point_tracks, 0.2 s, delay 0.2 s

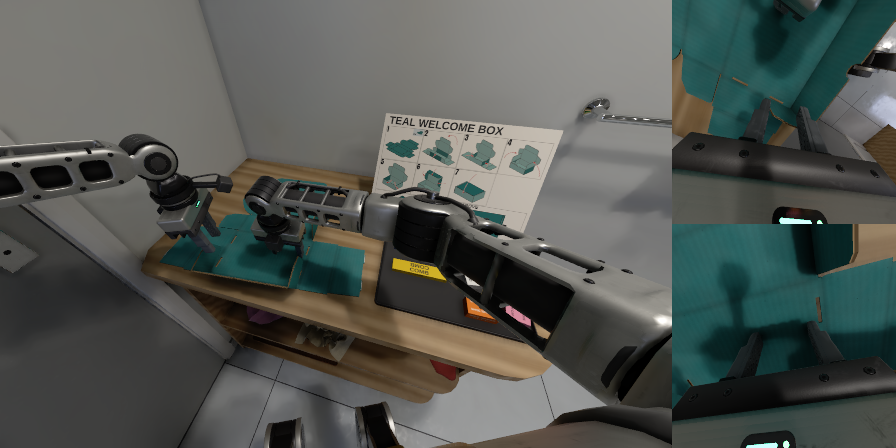R -128 72 594, 3 60 80, 98 14 -14, 60. L -282 36 506, 6 67 74, 8 73 -68, 36. Base. Head -8 46. Camera 492, 0 -70 -72
0: (276.1, 223.1, 0.498)
1: (272.5, 247.8, 0.600)
2: (301.3, 252.5, 0.589)
10: (180.1, 198.8, 0.418)
11: (206.6, 248.7, 0.488)
12: (213.8, 229.5, 0.525)
base: (0.000, 0.000, 0.000)
head: (-0.144, 0.799)

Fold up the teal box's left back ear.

0: (277.0, 224.7, 0.502)
1: (273.3, 249.1, 0.604)
2: (302.0, 253.7, 0.593)
10: (178.0, 184.9, 0.462)
11: (216.5, 226.8, 0.541)
12: (208.4, 212.4, 0.575)
head: (-0.146, 0.796)
